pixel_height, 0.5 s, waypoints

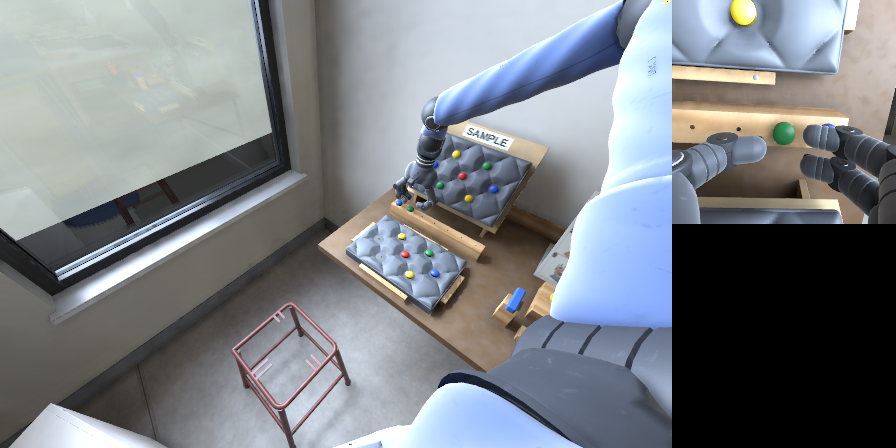R 284 681 794, -3 100 2, -72 -4 69, 31, tips 0 -27 159, 15 26 160, -15 26 160. Base. Head -25 44. Camera 765, 0 70 71, 100 0 0

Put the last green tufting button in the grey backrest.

R410209053501500500501t500499501i500500500m500500500 B500500500
